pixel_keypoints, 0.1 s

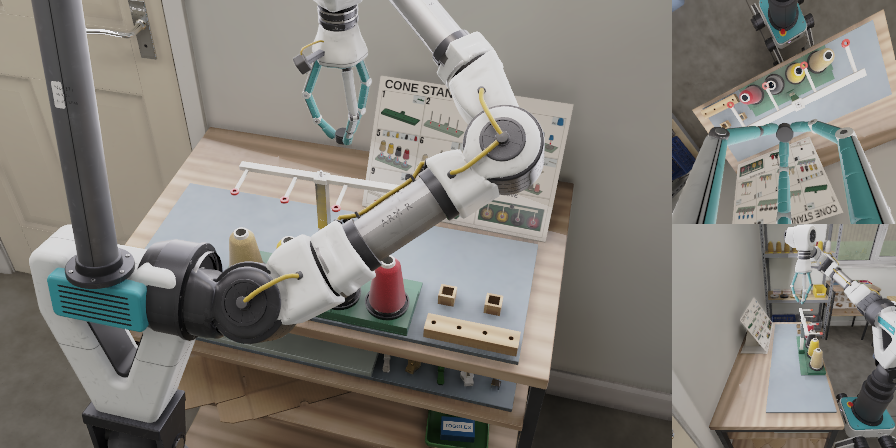R 13 -152 1285, 5 73 68, -29 -64 71, 20, tips 0 -16 199, 16 8 199, -13 8 199. Base. Camera 1103, -4 -74 -68

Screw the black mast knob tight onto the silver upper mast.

R479279506486378510480366501t500511496i484490494m512494495
